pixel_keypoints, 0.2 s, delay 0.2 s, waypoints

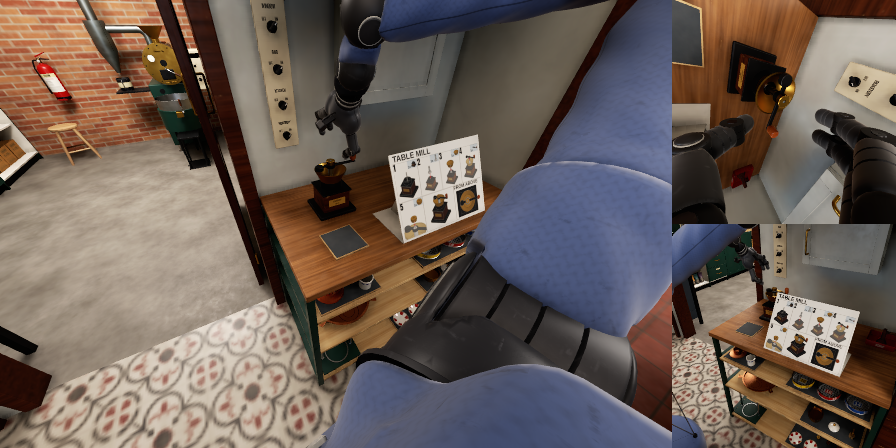R 1 -256 712, -14 18 97, -59 -81 6, 80, tips 0 -52 176, 15 50 178, -15 51 178. Base. Head -46 40. Camera 578, 0 -76 -65

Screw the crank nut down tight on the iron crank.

done
